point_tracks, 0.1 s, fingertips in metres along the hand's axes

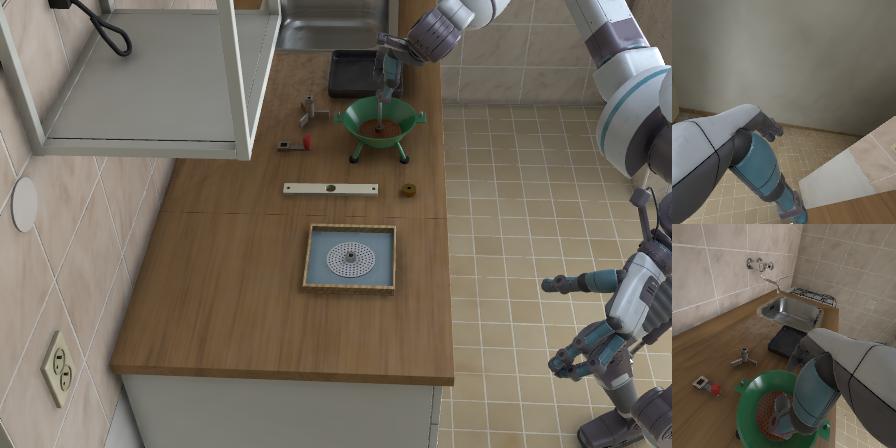R 95 -302 1877, -33 71 63, -7 -68 73, 28, tips 24 25 133, 24 92 135, 9 54 93. L 340 154 1284, -78 35 52, 5 -79 60, 119, tips 21 14 152, 30 -130 154, 6 -130 154. Base. Camera 1216, -3 -73 -68
0: (397.2, 44.2, 1.802)
1: (378.4, 95.1, 1.860)
2: (376.2, 83.0, 1.895)
3 thumb: (0.024, 0.025, 0.133)
4 index: (0.024, 0.092, 0.135)
5 middle: (0.009, 0.054, 0.093)
10: (631.1, 299.7, 1.221)
11: (550.9, 285.0, 1.326)
12: (561.0, 363.4, 1.242)
13 thumb: (0.021, 0.014, 0.152)
14 index: (0.030, -0.130, 0.154)
15 middle: (0.006, -0.130, 0.154)
base: (0.000, 0.000, 0.000)

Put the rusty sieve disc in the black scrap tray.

0: (398.1, 47.0, 1.804)
1: (379.7, 97.9, 1.862)
2: (377.3, 85.9, 1.897)
5 middle: (0.009, 0.054, 0.092)
10: (630.8, 299.5, 1.222)
11: (550.6, 284.9, 1.326)
12: (560.7, 363.3, 1.242)
